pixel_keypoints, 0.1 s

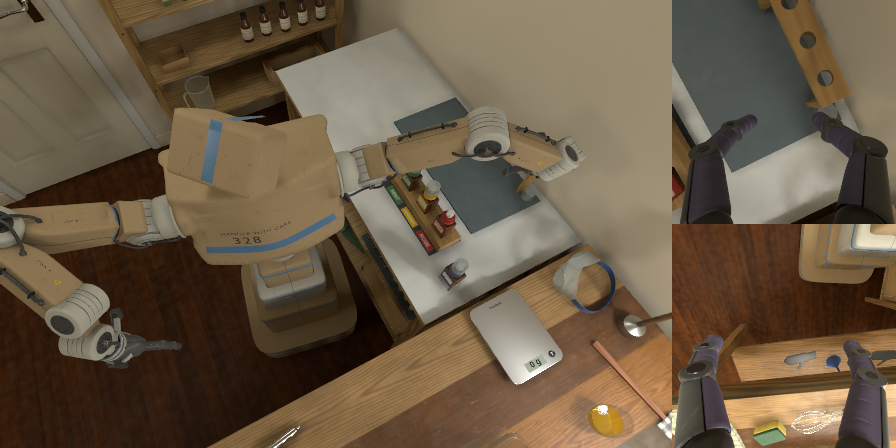R -460 317 919, 1 43 90, 96 -26 11, 126, tips 0 -74 146, 0 74 147. L 566 -156 1165, 1 7 100, 100 -3 -1, 58, tips 0 38 146, 0 -37 147. Base. Camera 1145, -1 -43 -90

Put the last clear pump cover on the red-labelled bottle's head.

R285683500 L702410500696422500668423500t500500500i500500500 B535508509
